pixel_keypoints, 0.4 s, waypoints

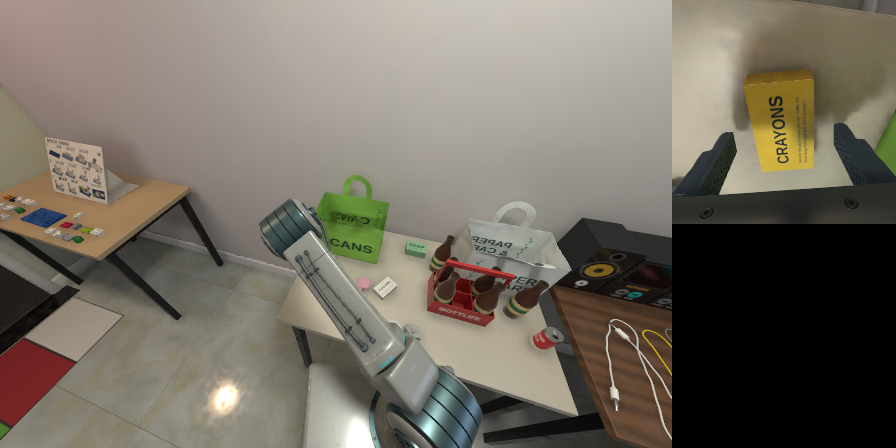R -55 176 940, 21 71 67, 8 -69 71, 83. Base. Head 1 44. Camera 1528, 0 -72 -69

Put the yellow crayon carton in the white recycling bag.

R479539516485575532487557498 B500500500
